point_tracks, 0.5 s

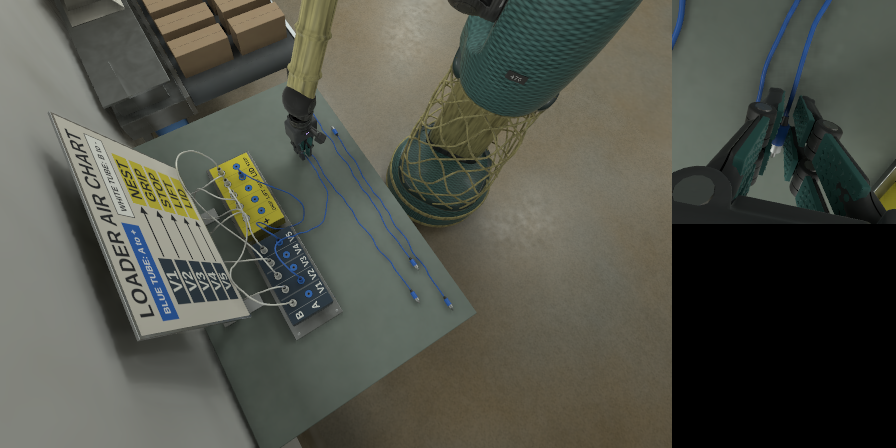R -107 -237 1092, -5 36 93, -79 55 -26, 12. Base. Camera 1809, 4 -34 -94
0: (300.0, 125.4, 0.980)
1: (305.7, 146.4, 1.096)
2: (297.5, 151.4, 1.088)
base: (0.000, 0.000, 0.000)

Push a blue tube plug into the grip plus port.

0: (302.0, 107.5, 0.925)
1: (299.7, 142.7, 1.019)
2: (293.3, 143.2, 1.011)
